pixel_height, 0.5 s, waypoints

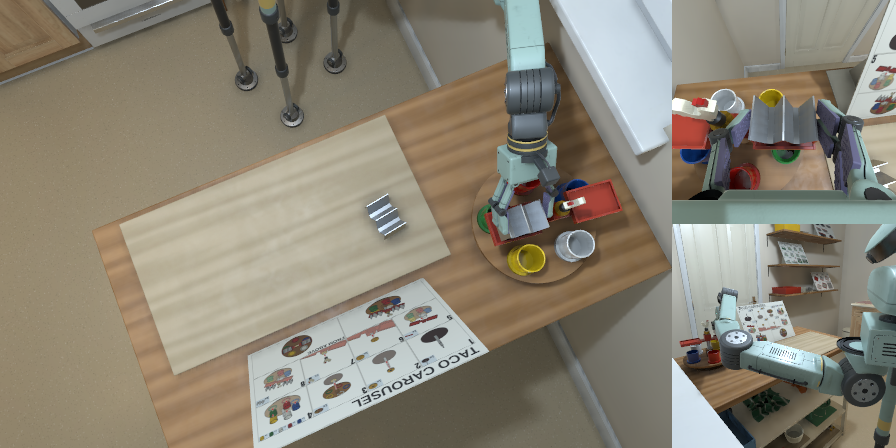R 353 918 174, 19 71 -68, -96 0 -27, 80. Base. Camera 1120, 0 99 17, 100 0 0

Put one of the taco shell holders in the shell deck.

R520216193500500500492 B500500500
